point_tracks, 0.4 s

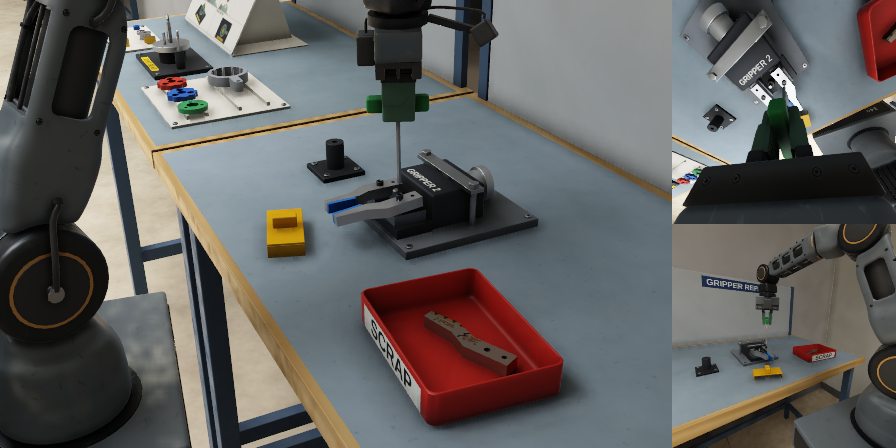R 76 -141 982, 4 89 46, -6 46 -88, 15. Base. Camera 509, -3 -89 -46
0: (396.6, 7.2, 0.927)
1: (397.3, 102.2, 0.998)
2: (397.6, 111.9, 0.966)
base: (0.000, 0.000, 0.000)

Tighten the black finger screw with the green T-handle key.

0: (396.5, 18.5, 0.933)
1: (398.9, 114.3, 0.997)
2: (395.8, 119.9, 0.980)
base: (0.000, 0.000, -0.001)
